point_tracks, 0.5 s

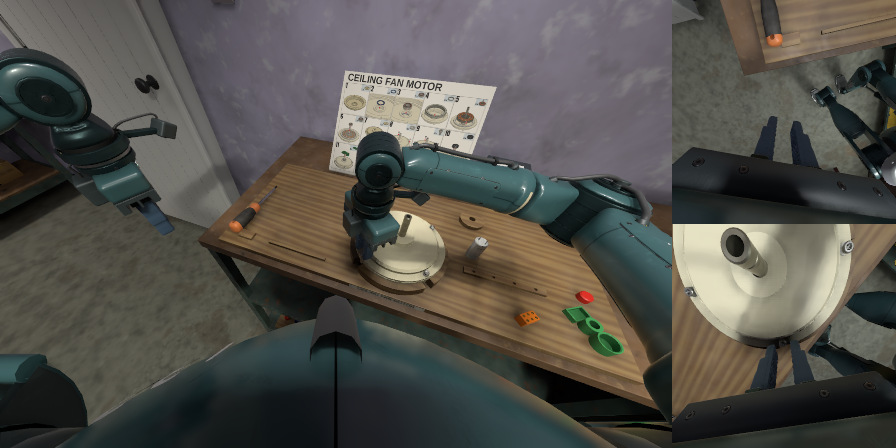R 58 51 465, 0 66 75, 41 68 -61, 20. L -303 -3 390, 0 66 75, 71 53 -47, 20. Base. Head 0 48. Camera 462, 0 -67 -74
0: (369.9, 206.0, 0.375)
1: (358.5, 240.7, 0.477)
2: (367.7, 255.1, 0.453)
10: (108.3, 161.3, 0.300)
11: (164.6, 227.6, 0.380)
12: (156.8, 215.4, 0.399)
base: (0.000, 0.000, 0.000)
head: (-0.001, 0.839)

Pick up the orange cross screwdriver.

0: (430.8, 169.9, 0.319)
1: (403.4, 218.0, 0.421)
2: (416.6, 232.9, 0.397)
10: (108.3, 161.4, 0.300)
11: (164.6, 227.6, 0.380)
12: (156.7, 215.5, 0.399)
base: (0.000, 0.000, -0.001)
head: (-0.002, 0.837)
